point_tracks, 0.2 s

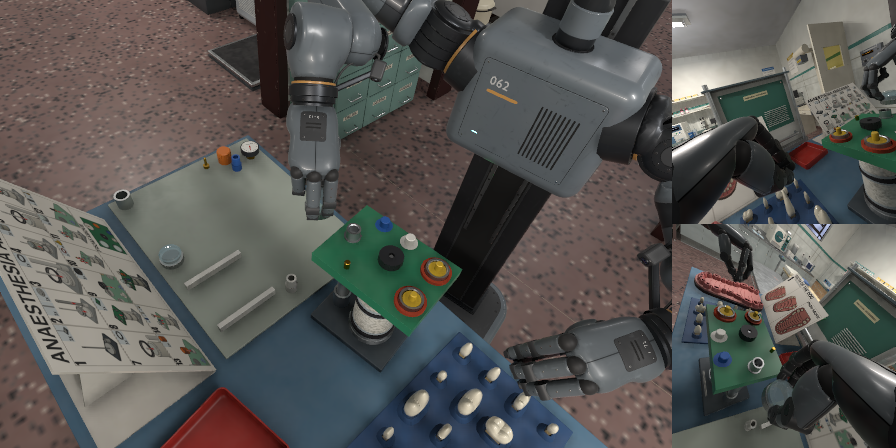R -23 -40 635, -7 63 77, 1 78 -63, 34, tips 17 20 124, 26 70 124, 6 70 124, -13 42 57. L 224 162 519, -61 37 70, 74 -5 67, 0, tips 16 -38 123, 24 -49 124, 6 -50 124, -13 -51 121. Base. Camera 723, 7 -63 -77
0: (323.7, 132.2, 0.542)
1: (320.0, 183.3, 0.652)
2: (319.4, 209.8, 0.618)
3: (0.017, 0.020, 0.124)
4: (0.026, 0.070, 0.124)
5: (0.006, 0.070, 0.124)
6: (-0.013, 0.042, 0.057)
10: (625.9, 338.2, 0.435)
11: (522.4, 354.4, 0.526)
12: (515.0, 358.6, 0.512)
13: (0.016, -0.038, 0.123)
14: (0.024, -0.049, 0.124)
15: (0.006, -0.050, 0.124)
16: (-0.013, -0.051, 0.121)
base: (0.000, 0.000, 0.000)

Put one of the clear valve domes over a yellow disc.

0: (351.6, 140.2, 0.506)
1: (342.7, 197.1, 0.610)
2: (342.9, 218.0, 0.585)
3: (0.018, 0.036, 0.121)
4: (0.025, 0.062, 0.123)
5: (0.006, 0.062, 0.122)
6: (-0.013, 0.041, 0.057)
10: (626.4, 338.8, 0.435)
11: (522.7, 354.8, 0.526)
12: (515.3, 359.0, 0.512)
13: (0.016, -0.041, 0.122)
14: (0.024, -0.052, 0.124)
15: (0.006, -0.050, 0.123)
16: (-0.013, -0.052, 0.121)
